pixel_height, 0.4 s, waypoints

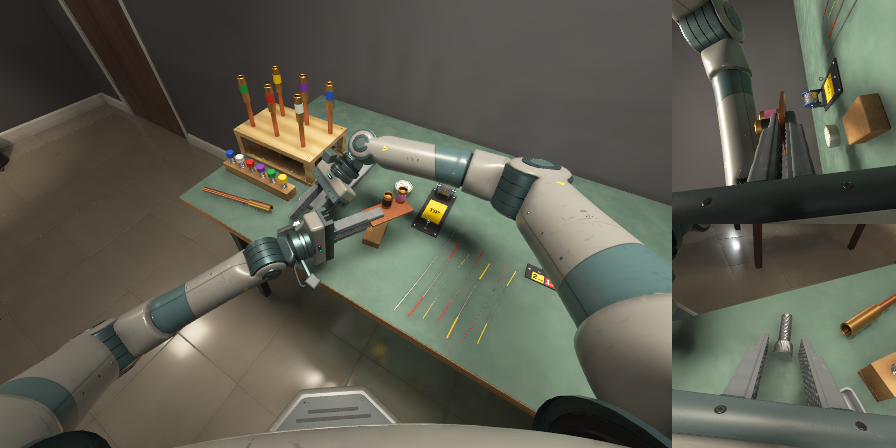R -102 557 452, -67 65 -35, -46 0 89, 38. L 92 465 394, 90 1 44, -1 100 -1, 6. Camera 579, 0 78 62, 100 0 0

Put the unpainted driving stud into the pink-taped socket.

R297222019500499500500 L376215116501500499494
